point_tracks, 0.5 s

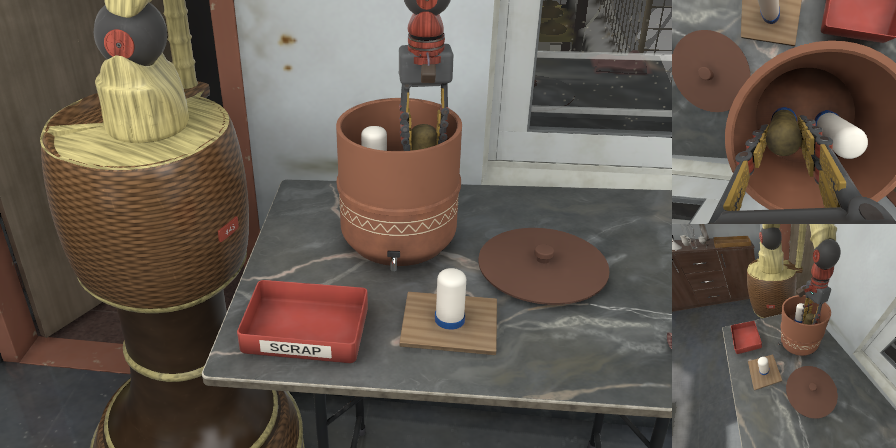R 163 -156 1444, 4 84 55, -100 3 2, 46. Camera 890, -4 -84 -55
0: (424.1, 79.1, 1.379)
1: (440.2, 138.8, 1.444)
2: (404.8, 140.0, 1.445)

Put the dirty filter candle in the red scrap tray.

0: (424.0, 77.6, 1.377)
1: (427.2, 131.7, 1.464)
2: (416.8, 144.6, 1.421)
